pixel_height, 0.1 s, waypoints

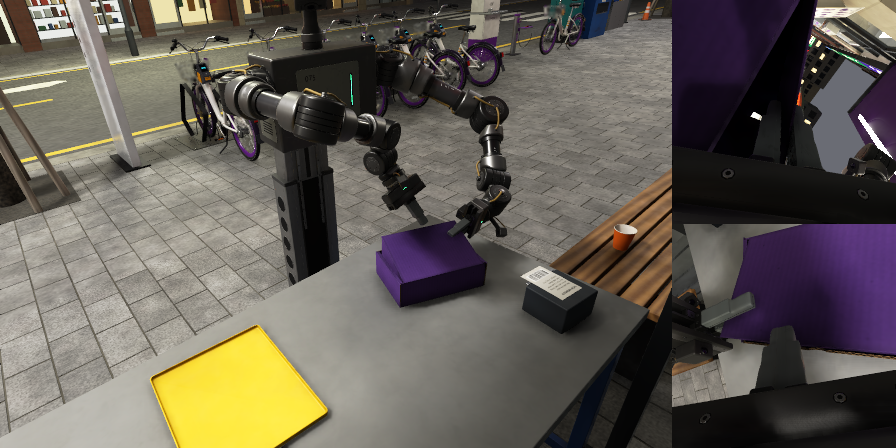R 203 591 1025, 53 80 -29, -80 34 -50, 0. L 285 635 1011, -76 15 -63, 8 -95 -31, 8. Base. Camera 747, -3 50 87, 100 7 0

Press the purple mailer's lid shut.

R421228143500501500500 L451234111501501501492 B500500500
